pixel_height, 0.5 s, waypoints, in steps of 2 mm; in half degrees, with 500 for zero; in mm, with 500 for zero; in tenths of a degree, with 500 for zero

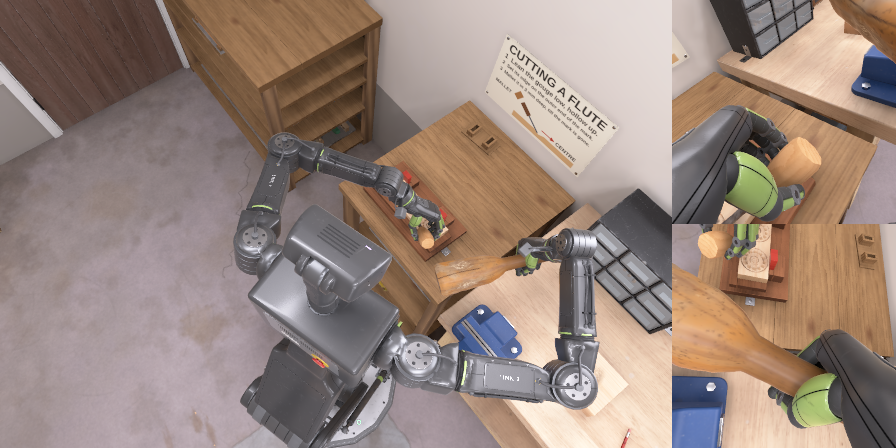R 452 1207 414, -8 91 -41, -16 40 90, 0, tips 14 47 120, 21 45 123, 5 43 121, -13 47 122, -27 47 108. L 229 1299 554, 5 91 -40, -100 3 -5, 32, tips 15 -22 124, 20 -70 125, 4 -69 125, -12 -65 121, -27 -67 109. Base. Camera 2278, -2 91 42, 100 2 0

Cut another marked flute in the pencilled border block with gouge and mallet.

R506248511510531490500t511535477i495469478m501493496l500499500 L424236489500500500485t504463486i500520494m500510496r500504499l500499500 B500500500
